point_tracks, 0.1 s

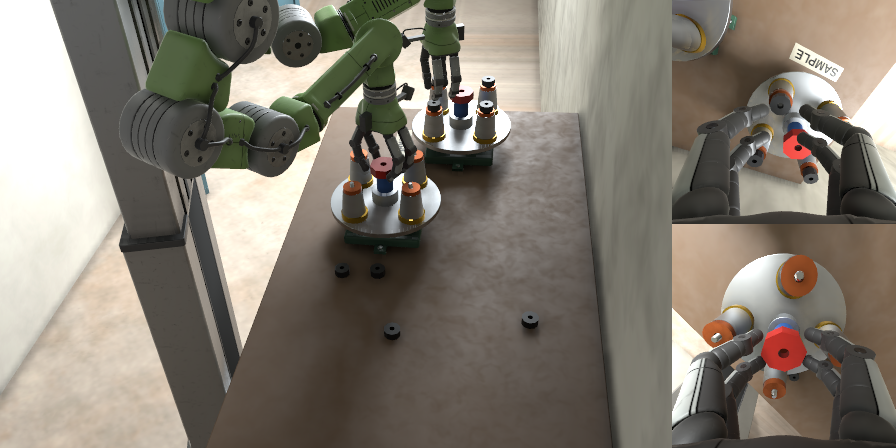R 92 -113 1432, 8 78 62, 75 36 -55, 45, tips 18 -31 147, 18 31 147, -18 30 147, -18 -30 147. L 221 -289 1578, 8 77 63, -20 -60 77, 33, tips 19 24 146, 18 -25 146, -18 -25 147, -18 24 146. Base. Camera 960, -8 -78 -63
0: (379.8, 110.1, 1.357)
1: (369.5, 159.0, 1.450)
2: (396.2, 169.8, 1.414)
3: (0.018, -0.031, 0.147)
4: (0.018, 0.031, 0.147)
5: (-0.018, 0.030, 0.147)
6: (-0.018, -0.030, 0.147)
10: (439.4, 33.8, 1.502)
11: (435.2, 81.0, 1.598)
12: (442.9, 92.5, 1.557)
13: (0.019, 0.024, 0.146)
14: (0.018, -0.025, 0.146)
15: (-0.018, -0.025, 0.147)
16: (-0.018, 0.024, 0.146)
base: (0.000, 0.000, 0.000)

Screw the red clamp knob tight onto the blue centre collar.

0: (379.7, 110.5, 1.357)
1: (370.3, 159.8, 1.449)
2: (395.1, 170.0, 1.415)
3: (0.018, -0.028, 0.147)
4: (0.018, 0.027, 0.147)
5: (-0.018, 0.027, 0.147)
6: (-0.018, -0.027, 0.147)
10: (439.3, 33.8, 1.502)
11: (435.2, 81.0, 1.598)
12: (442.9, 92.5, 1.558)
15: (-0.018, -0.024, 0.147)
16: (-0.018, 0.025, 0.146)
